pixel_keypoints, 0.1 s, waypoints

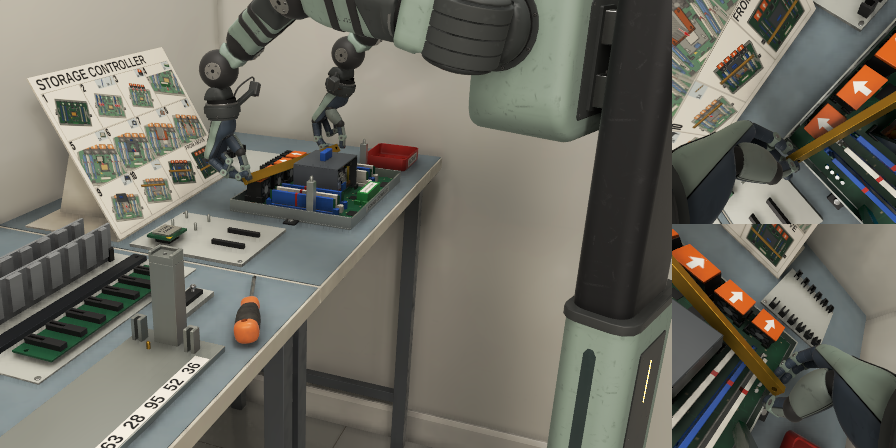R -3 -171 1632, 30 94 13, -78 17 60, 26, tips 12 20 104, 19 59 106, 5 59 105, -8 34 56. L -170 -88 1392, 60 79 5, 74 -53 -41, 0, tips 13 -35 104, 21 -46 105, 4 -29 97, -8 -36 47. Base. Camera 481, 2 -93 -36

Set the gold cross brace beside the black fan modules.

R482306502504382503492388499t500504500i500492500m500494500r500500500 L370352499413423499404434500t502474486i494523487m500500500r500500500 B500500500
